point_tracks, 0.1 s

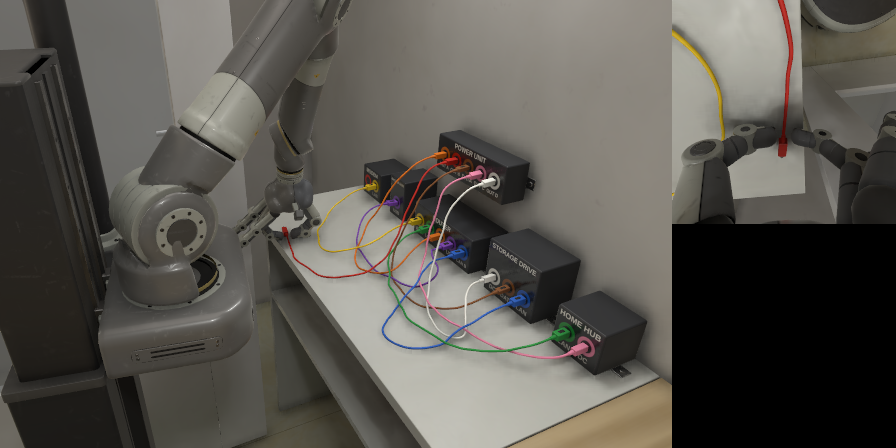R -120 32 1309, -9 78 62, -96 9 -25, 16, tips 0 -21 157, 30 125 157, 0 19 160, -30 123 159. Camera 648, 0 -88 -47
0: (287.6, 196.4, 1.235)
1: (293.1, 235.5, 1.314)
2: (278.6, 236.9, 1.305)
3: (0.000, -0.021, 0.157)
4: (0.030, 0.125, 0.157)
5: (0.000, 0.019, 0.160)
6: (-0.030, 0.123, 0.159)

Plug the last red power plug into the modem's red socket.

0: (287.6, 197.1, 1.236)
1: (292.8, 236.1, 1.315)
2: (278.7, 237.5, 1.306)
3: (0.000, -0.019, 0.158)
5: (0.000, 0.017, 0.160)
6: (-0.030, 0.126, 0.156)
